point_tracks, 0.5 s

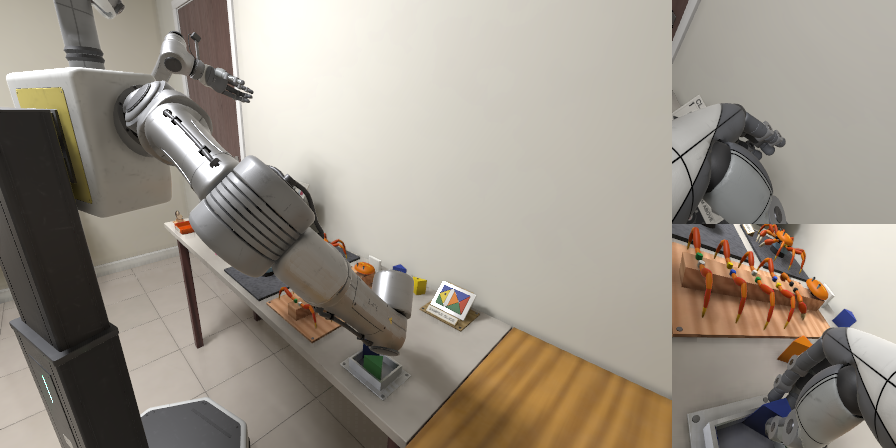R 87 277 759, -3 93 37, 6 -37 93, 13, tips 16 35 134, 26 64 136, 7 65 136, -11 46 60. L -322 -487 1123, 95 30 7, 7 4 -100, 104, tips 9 10 133, 25 -112 135, 6 -113 135, -11 -113 131. Base. Camera 570, 2 -94 -35
0: (375.1, 296.3, 0.714)
1: (371.3, 343.3, 0.743)
2: (370.7, 333.5, 0.774)
3: (0.016, 0.035, 0.134)
4: (0.026, 0.064, 0.136)
5: (0.007, 0.065, 0.136)
6: (-0.011, 0.046, 0.060)
10: (211.5, 75.0, 1.114)
11: (240.5, 79.0, 1.061)
12: (248.2, 92.6, 1.184)
13: (0.009, 0.010, 0.133)
14: (0.025, -0.112, 0.135)
15: (0.006, -0.113, 0.135)
16: (-0.011, -0.113, 0.131)
base: (0.000, 0.000, 0.000)

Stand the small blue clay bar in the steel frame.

0: (375.1, 296.4, 0.714)
1: (371.5, 344.8, 0.739)
2: (370.7, 332.3, 0.779)
3: (0.015, 0.031, 0.134)
4: (0.026, 0.069, 0.136)
5: (0.007, 0.070, 0.136)
10: (211.6, 75.1, 1.114)
11: (240.6, 79.0, 1.061)
12: (248.3, 92.7, 1.185)
